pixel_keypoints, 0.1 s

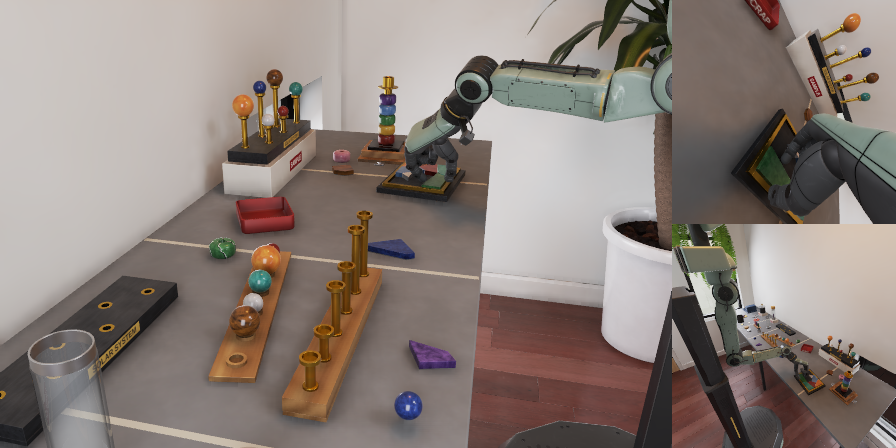R 216 -106 1330, 30 66 68, -90 -4 44, 22, tips 19 27 148, 19 86 150, 8 52 84, -13 49 75. Base. Camera 452, 0 -92 -38

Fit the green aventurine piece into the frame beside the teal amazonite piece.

R587364500609427499587426501t501499500i500499500m500500504r500500503 B500500500
